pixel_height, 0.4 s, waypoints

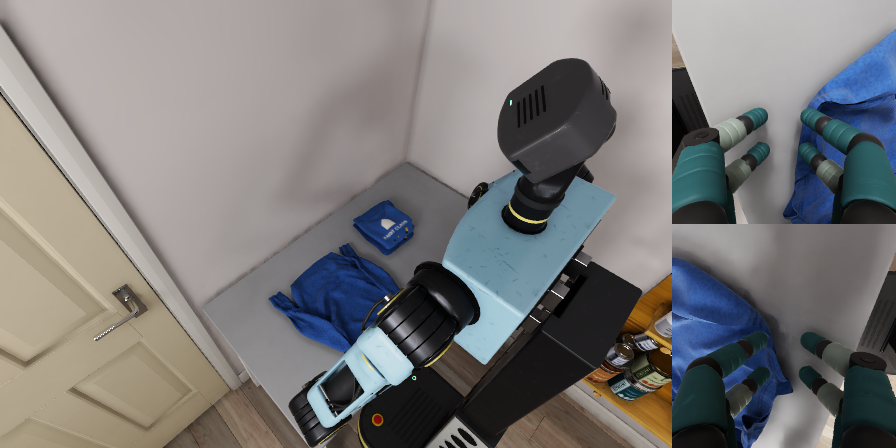R 243 1109 541, -29 91 30, 72 42 -55, 29, tips 19 -22 132, 19 23 131, -19 22 131, -19 -22 131. L 90 1111 398, -30 91 31, -52 -42 74, 28, tips 19 22 131, 19 -22 131, -19 -22 131, -19 22 131. Base. Camera 1146, -1 76 65, 100 2 0

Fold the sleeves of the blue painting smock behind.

R420304122500500500512t500494499i500506500m500506500r500494500 L373350121500500500512t500506500i500494500m500493500r500506500 B500500500
